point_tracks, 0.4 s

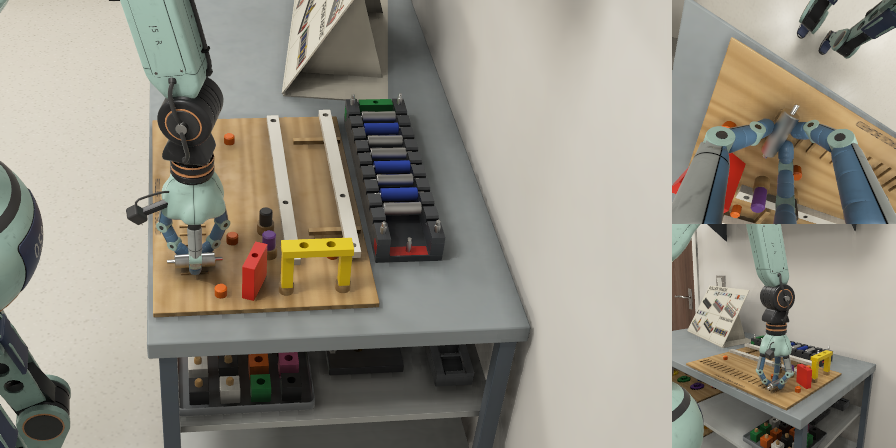R -204 46 1607, -6 77 63, -13 -63 76, 19, tips 0 -21 146, 13 9 145, -12 10 144. Base. Camera 1951, 6 -77 -63
0: (192.0, 188.6, 1.532)
1: (194.2, 263.4, 1.592)
2: (193.2, 245.7, 1.622)
3: (0.000, -0.021, 0.146)
4: (0.013, 0.009, 0.145)
5: (-0.012, 0.010, 0.144)
base: (0.000, 0.000, 0.000)

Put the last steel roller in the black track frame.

0: (215.5, 145.1, 1.496)
1: (216.4, 219.6, 1.563)
2: (215.6, 208.4, 1.582)
3: (0.000, -0.014, 0.143)
4: (0.014, 0.004, 0.144)
5: (-0.013, 0.003, 0.143)
